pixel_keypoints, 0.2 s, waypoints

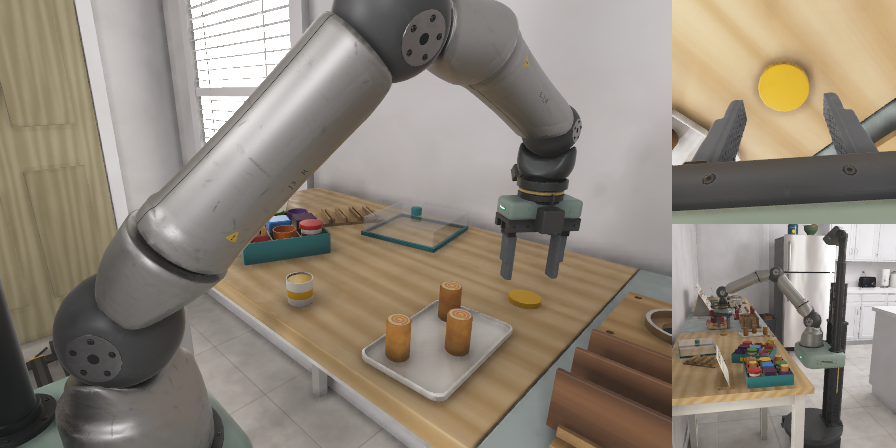R 312 74 660, 1 95 31, 100 -3 4, 64. Base. Camera 339, -1 -95 -31

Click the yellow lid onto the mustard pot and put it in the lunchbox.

R699475508 B500500500
